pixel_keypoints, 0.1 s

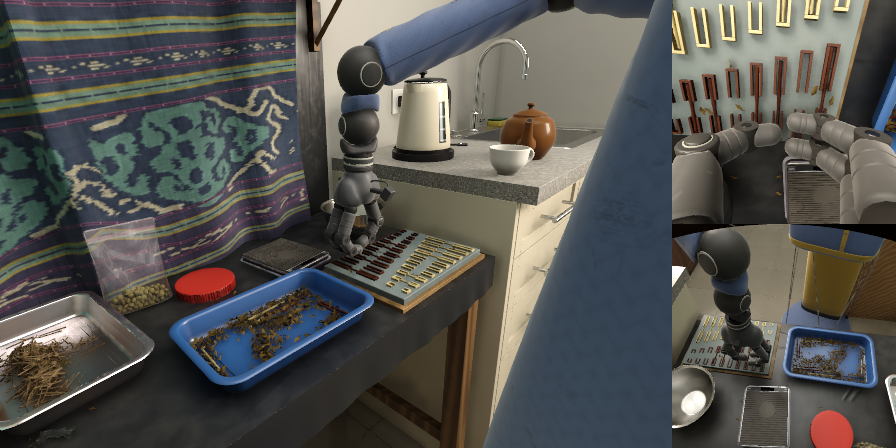R 45 54 840, 0 93 37, -70 27 -66, 4, tips 0 -14 159, 15 12 160, -15 12 160. Base. Camera 385, -4 -94 -34

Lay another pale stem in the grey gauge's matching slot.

R503456453509536455500543447t500500500i500500500m500500500 B500500500
